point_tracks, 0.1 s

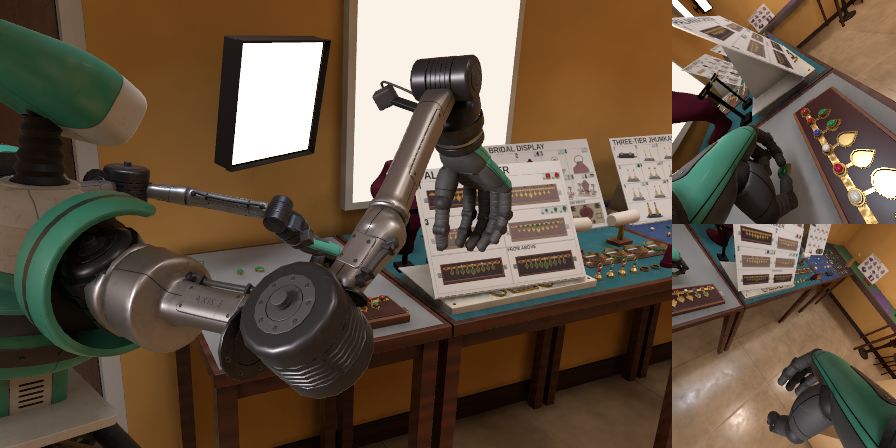R 157 20 792, -15 97 18, 69 -3 72, 36, tips 15 21 124, 21 72 125, 4 72 125, -12 73 122, -27 75 109. L -13 145 1353, 4 94 35, -89 19 -41, 5, tips 18 -32 107, 19 -60 109, 6 -44 63, -10 -42 56, -22 -42 51. Base. Camera 600, 2 -95 -31
0: (470.5, 148.3, 0.771)
1: (441.5, 239.2, 0.772)
2: (465.0, 237.4, 0.812)
3: (0.015, 0.021, 0.124)
4: (0.021, 0.072, 0.125)
5: (0.004, 0.072, 0.125)
6: (-0.012, 0.073, 0.122)
7: (-0.027, 0.075, 0.109)
10: (326.8, 237.8, 1.311)
11: (324.5, 288.3, 1.348)
12: (334.4, 285.7, 1.358)
13: (0.018, -0.032, 0.107)
14: (0.019, -0.060, 0.109)
15: (0.006, -0.044, 0.063)
16: (-0.010, -0.042, 0.056)
17: (-0.022, -0.042, 0.051)
base: (0.000, 0.000, 0.000)

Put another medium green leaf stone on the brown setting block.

0: (470.8, 148.5, 0.771)
1: (441.7, 239.5, 0.772)
2: (465.2, 237.6, 0.812)
3: (0.015, 0.020, 0.124)
4: (0.021, 0.073, 0.125)
10: (339.4, 246.4, 1.268)
11: (337.8, 298.2, 1.305)
12: (346.7, 297.0, 1.308)
13: (0.018, -0.035, 0.105)
14: (0.019, -0.054, 0.106)
15: (0.006, -0.045, 0.063)
